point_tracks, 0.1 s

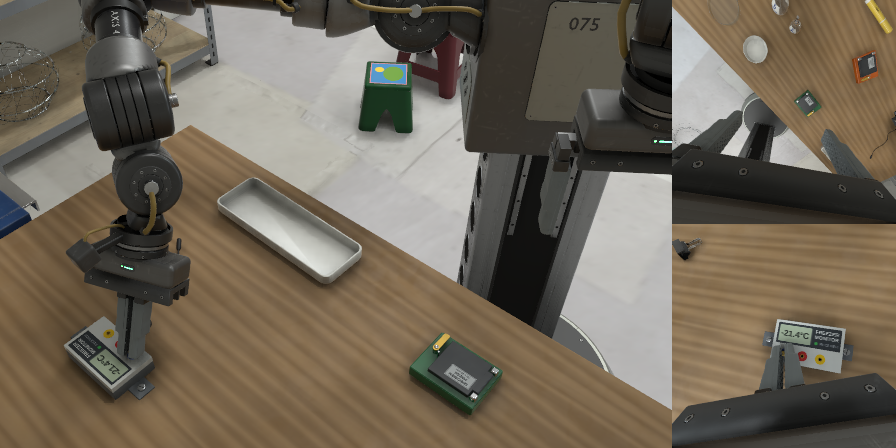R -246 145 862, -16 95 27, -94 -23 24, 5. L 246 -3 626, 0 71 70, -100 -5 6, 110. Camera 749, 0 -71 -70
0: (138.9, 250.0, 0.829)
1: (139.3, 346.7, 0.859)
2: (121.2, 341.1, 0.865)
10: (661.3, 105.4, 0.541)
11: (542.0, 215.2, 0.629)
12: (694.2, 223.2, 0.622)

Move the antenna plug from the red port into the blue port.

0: (138.5, 249.6, 0.829)
1: (142.6, 347.4, 0.857)
2: (117.2, 339.6, 0.865)
10: (662.1, 104.6, 0.542)
11: (542.6, 214.5, 0.630)
12: (694.7, 222.6, 0.622)
